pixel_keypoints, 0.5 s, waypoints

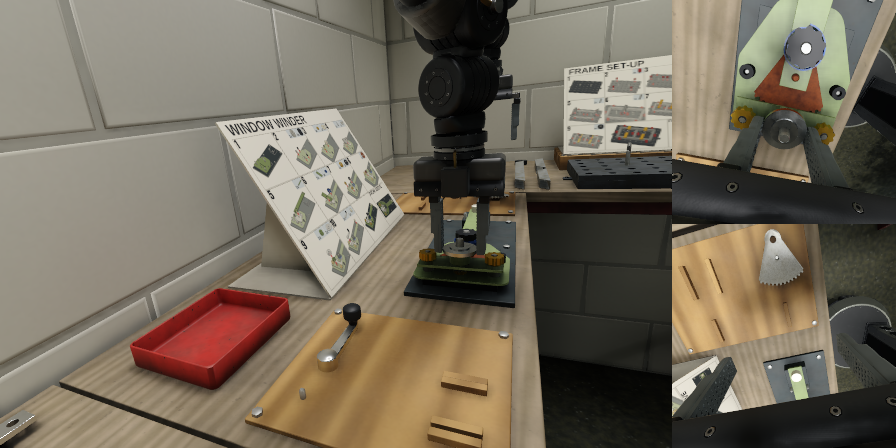R 325 -194 830, 11 95 29, 90 3 -43, 110. L 173 28 526, 10 95 29, 90 3 -42, 45. Base. Camera 1126, -11 -95 -29

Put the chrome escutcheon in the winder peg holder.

R646281500 L621365480642499486601497478 B500500500
